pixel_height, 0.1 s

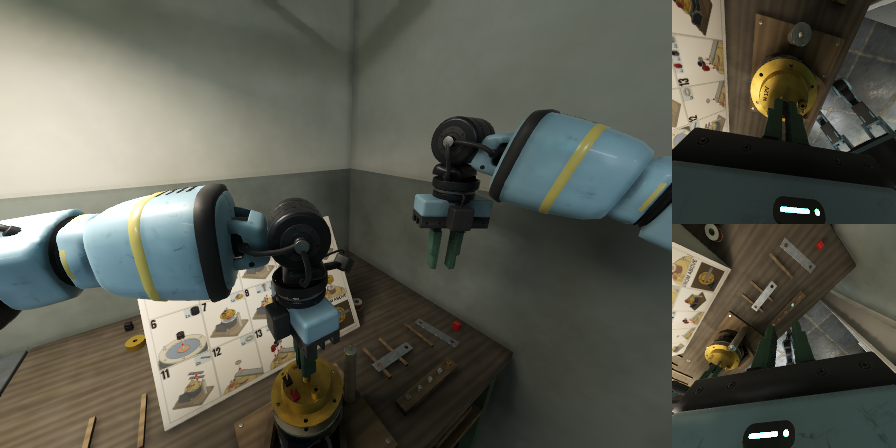R 194 215 390, 0 100 1, 100 0 0, 22. L -44 314 261, 1 100 -1, 56 -1 -83, 6. Base. Camera 467, 0 34 94, 100 0 0

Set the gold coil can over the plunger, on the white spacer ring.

R440260252 L305363150500500500494 B500500500
